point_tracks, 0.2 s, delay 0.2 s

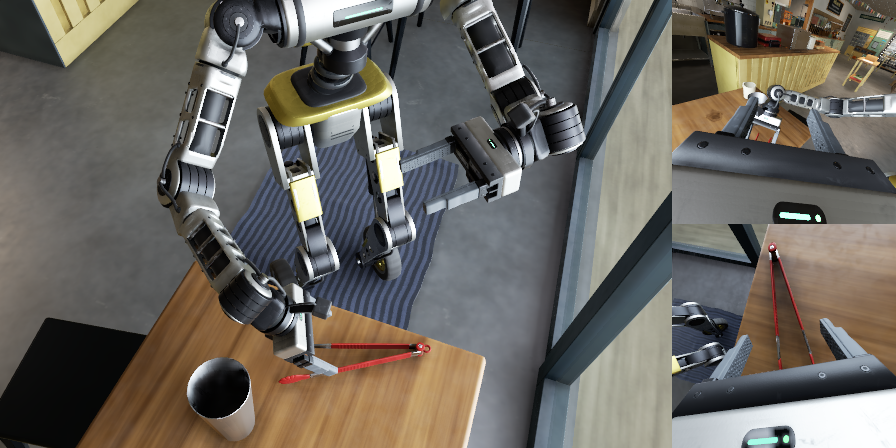R -17 201 933, 55 45 70, 10 80 -60, 95. L 115 -55 739, -93 37 -5, -33 -75 57, 69. Camera 1709, 0 -60 -80
0: (282.2, 316.6, 0.849)
1: (322.5, 309.9, 0.967)
2: (328.5, 371.8, 0.898)
10: (498.7, 151.0, 0.746)
11: (405.6, 160.8, 0.765)
12: (433.2, 206.9, 0.714)

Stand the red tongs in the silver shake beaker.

0: (284.0, 318.3, 0.845)
1: (324.0, 311.1, 0.963)
2: (330.7, 373.3, 0.895)
10: (498.7, 150.9, 0.746)
11: (405.6, 160.6, 0.765)
12: (433.2, 206.7, 0.714)
